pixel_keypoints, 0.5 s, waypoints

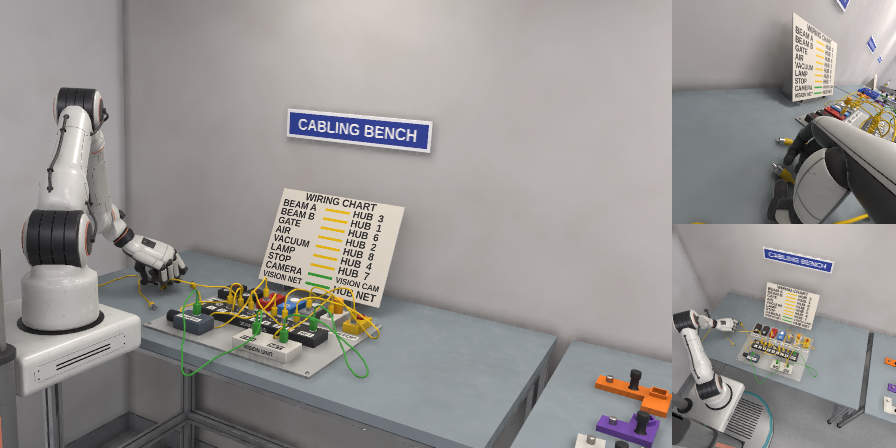R -527 188 2010, 3 86 51, 100 -4 0, 14, tips 25 41 155, 24 92 157, 9 61 105, -14 57 94, -30 56 85. Base. Camera 671, 6 -97 -22

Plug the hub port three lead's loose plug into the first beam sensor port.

R323551490325590501333590501t500500500i500499499m500500500r500500500l500500500 B500500500
